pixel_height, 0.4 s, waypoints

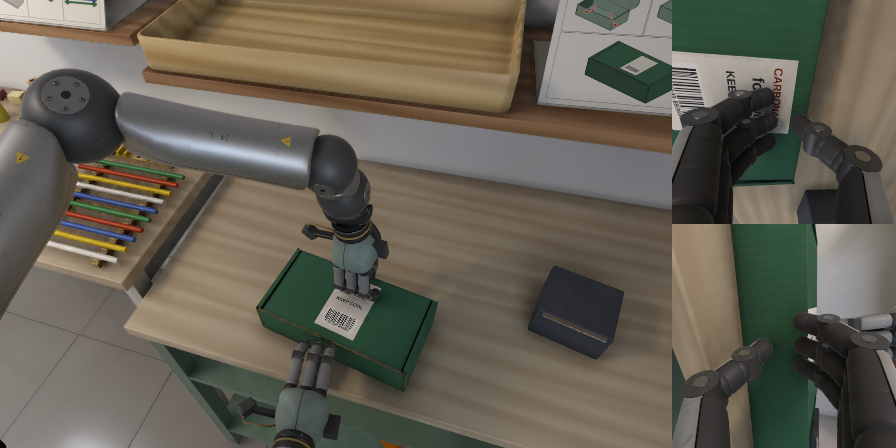R -71 707 329, 17 23 96, 8 -97 22, 19, tips 0 -19 145, 23 17 146, 0 17 147, -23 16 146. L 16 667 456, 13 99 3, 46 -9 88, 11, tips 0 15 145, 23 -17 147, 0 -14 147, -23 -14 147. Base. Camera 763, -4 75 66, 100 6 0

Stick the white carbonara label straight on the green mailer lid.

R317356055500500500499t500500500i500500500m500501500r500503501 L359293087499500499501t500501500i500483505m500500500r500500500 B500500500
